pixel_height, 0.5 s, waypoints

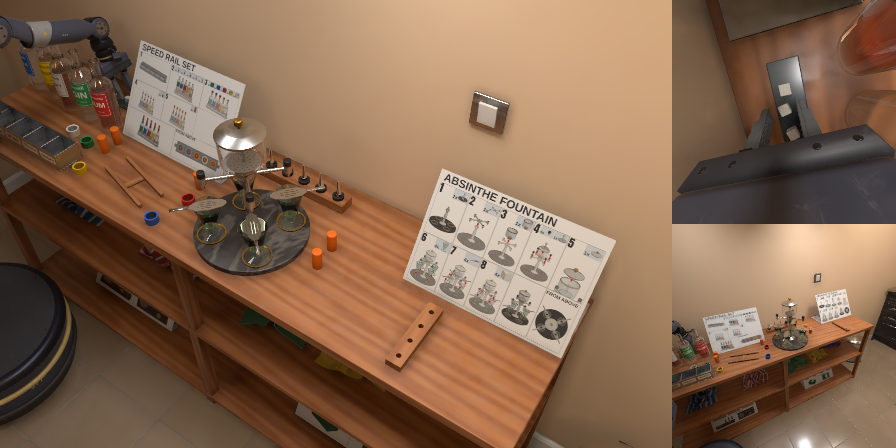R -704 1247 1873, 26 95 -17, -53 -1 -85, 37. Base. Camera 1290, 0 71 71, 100 0 0

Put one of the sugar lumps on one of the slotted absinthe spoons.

R126095027500500500500
